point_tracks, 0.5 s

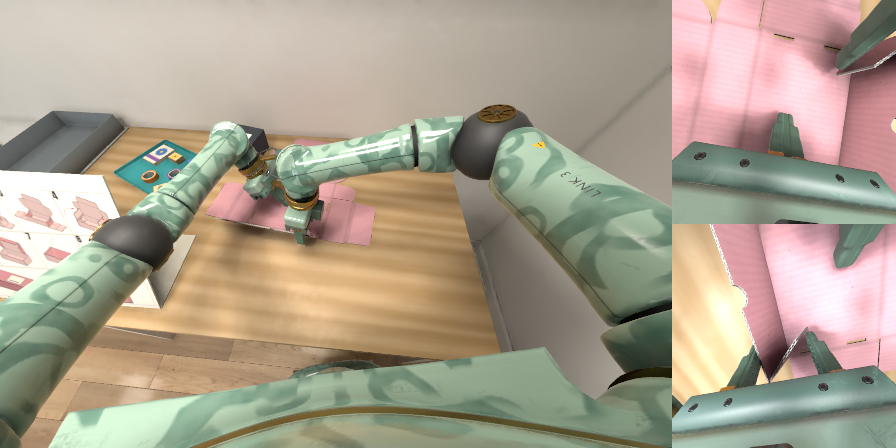R -80 12 577, -7 53 84, 22 -82 53, 60. L -147 -66 655, 45 58 68, -25 81 -53, 0. Base. Head -6 57. Camera 528, 0 -55 -83
0: (301.3, 198.5, 0.476)
1: (299.4, 241.1, 0.555)
2: (308.4, 215.3, 0.598)
10: (256.6, 170.2, 0.574)
11: (283.6, 203.2, 0.650)
12: (286.2, 198.0, 0.661)
base: (0.000, 0.000, 0.000)
head: (-0.113, 0.987)

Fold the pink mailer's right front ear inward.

0: (301.5, 198.5, 0.477)
1: (302.3, 232.6, 0.570)
2: (305.8, 222.7, 0.586)
10: (257.8, 172.6, 0.580)
11: (284.2, 205.2, 0.655)
12: (286.8, 200.1, 0.666)
